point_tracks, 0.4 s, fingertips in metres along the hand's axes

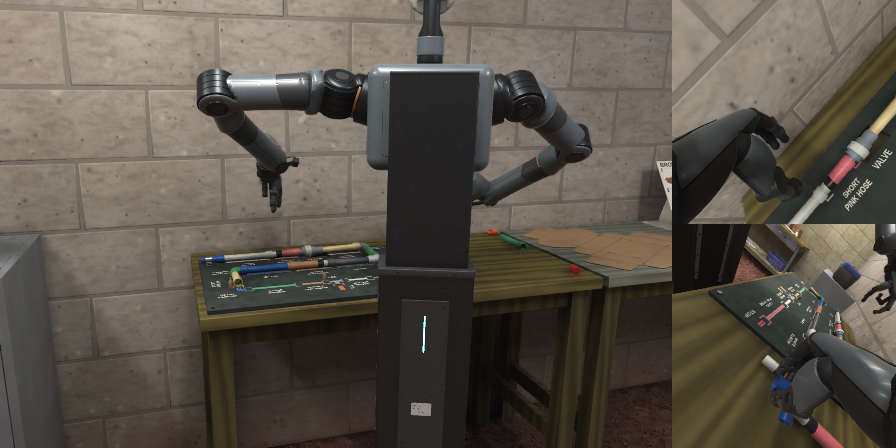R 350 72 1816, 0 97 23, -94 8 -34, 19, tips 17 27 123, 25 62 124, 6 62 124, -13 41 58. L -196 -59 1822, -2 97 23, 3 23 -97, 56, tips 16 -11 123, 27 -83 124, 6 -83 124, -13 -40 67. Base. Camera 543, 0 -97 -23
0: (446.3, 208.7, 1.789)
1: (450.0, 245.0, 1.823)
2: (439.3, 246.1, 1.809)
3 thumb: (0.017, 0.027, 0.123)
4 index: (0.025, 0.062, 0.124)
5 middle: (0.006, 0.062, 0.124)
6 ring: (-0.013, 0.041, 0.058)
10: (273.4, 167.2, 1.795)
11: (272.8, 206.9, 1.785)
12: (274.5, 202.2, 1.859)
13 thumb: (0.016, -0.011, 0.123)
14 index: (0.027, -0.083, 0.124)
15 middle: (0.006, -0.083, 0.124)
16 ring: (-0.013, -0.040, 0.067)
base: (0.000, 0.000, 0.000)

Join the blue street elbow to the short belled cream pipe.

0: (425.5, 199.4, 1.821)
1: (427.3, 235.3, 1.853)
2: (421.0, 236.1, 1.843)
3 thumb: (0.021, 0.057, 0.111)
4 index: (0.024, 0.047, 0.119)
5 middle: (0.006, 0.047, 0.117)
6 ring: (-0.013, 0.041, 0.057)
10: (273.2, 167.3, 1.795)
11: (272.7, 207.0, 1.786)
12: (274.4, 202.3, 1.860)
15 middle: (0.006, -0.084, 0.124)
